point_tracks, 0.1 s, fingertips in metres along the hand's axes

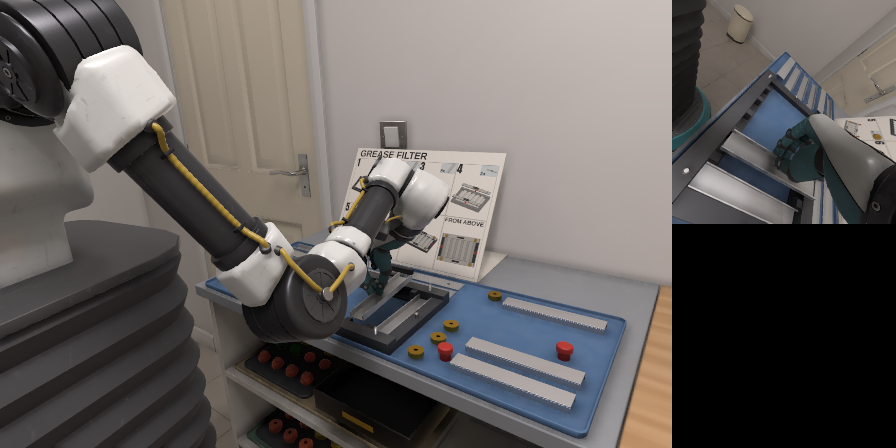R 79 126 836, 11 93 34, -76 -14 63, 0, tips 15 41 124, 24 53 125, 6 53 125, -10 43 56, -22 42 51. Base. Camera 1284, -7 -95 -30
0: (370.1, 230.6, 0.794)
1: (379.4, 288.6, 0.829)
2: (371.0, 286.2, 0.842)
3 thumb: (0.015, 0.041, 0.124)
4 index: (0.024, 0.053, 0.125)
5 middle: (0.006, 0.053, 0.125)
6 ring: (-0.010, 0.043, 0.056)
7 little: (-0.022, 0.042, 0.051)
base: (0.000, 0.000, 0.000)

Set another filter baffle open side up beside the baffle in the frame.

0: (370.4, 231.8, 0.795)
1: (379.7, 289.8, 0.829)
2: (371.2, 287.3, 0.842)
3 thumb: (0.015, 0.053, 0.119)
4 index: (0.022, 0.047, 0.122)
5 middle: (0.005, 0.047, 0.122)
6 ring: (-0.010, 0.044, 0.056)
7 little: (-0.021, 0.041, 0.051)
